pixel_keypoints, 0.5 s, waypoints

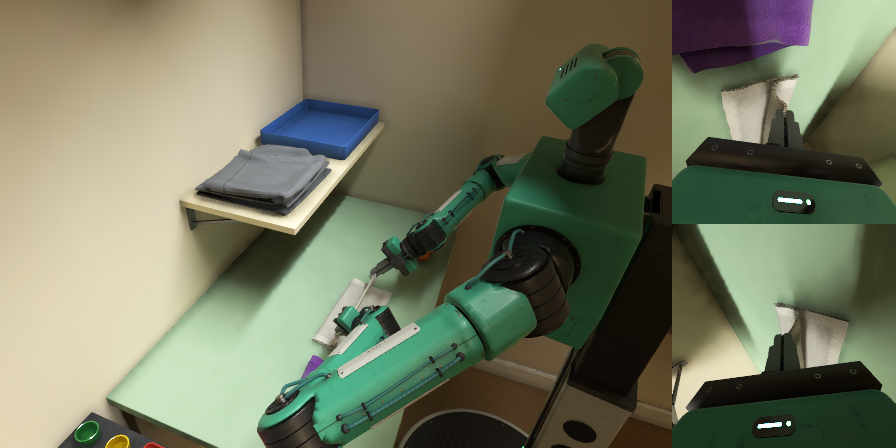R 121 148 1340, -71 55 44, 66 73 15, 2. L 13 279 1151, -42 25 87, -70 -70 -13, 3. Base. Camera 953, 2 -83 -56

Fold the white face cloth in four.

R578557507545581506548586505 L538670511511668507514673507 B500500500
